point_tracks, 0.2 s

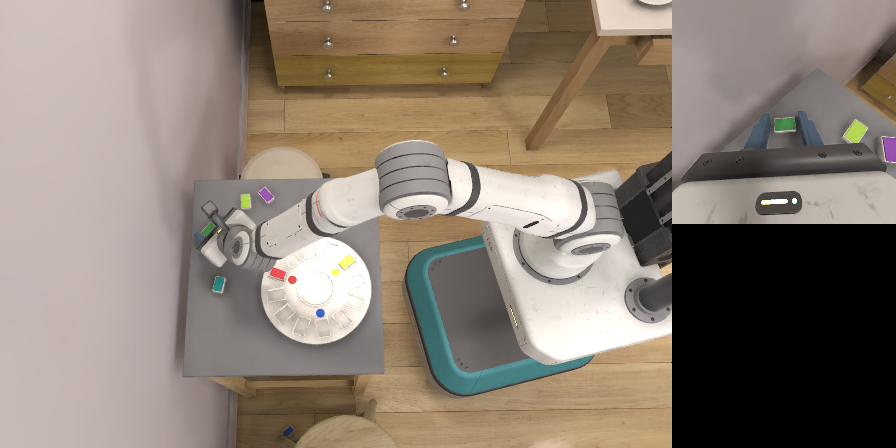R -268 9 1319, -55 -18 82, 62 -74 26, 40. Base. Camera 2072, 0 -33 -95
0: (230.6, 238.5, 1.221)
1: (197.2, 238.0, 1.311)
2: (216.3, 216.7, 1.326)
base: (0.000, 0.000, 0.000)

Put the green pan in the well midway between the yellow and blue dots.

0: (230.9, 238.9, 1.223)
1: (197.4, 238.4, 1.313)
2: (216.5, 217.1, 1.329)
